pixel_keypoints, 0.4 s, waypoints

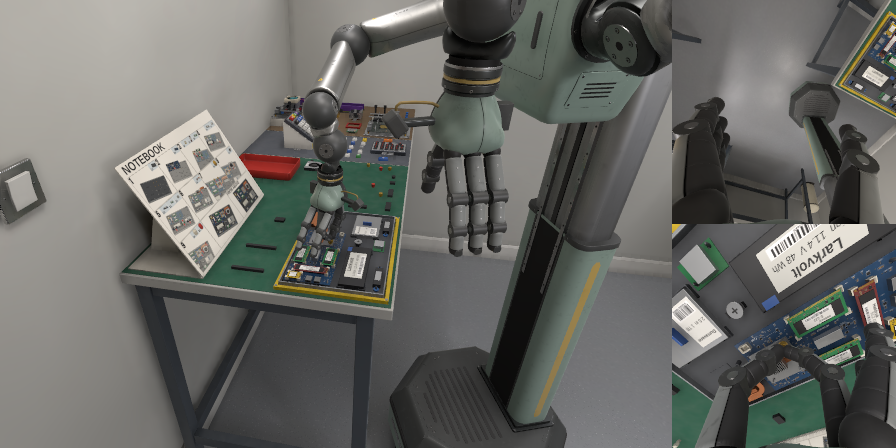R -14 26 1054, 0 85 52, -61 41 -68, 0, tips 0 -8 145, 23 91 138, 0 5 145, -23 91 138. L 143 -20 534, 0 86 52, -17 -51 84, 126, tips 0 76 145, 23 -74 147, 0 -74 147, -23 -74 147. Base. Camera 620, 0 -85 -52

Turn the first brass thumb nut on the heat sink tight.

R493453505496514504491519505t500504499i500500500m500496500r500501499 L626335500590438501636522501 B501500500
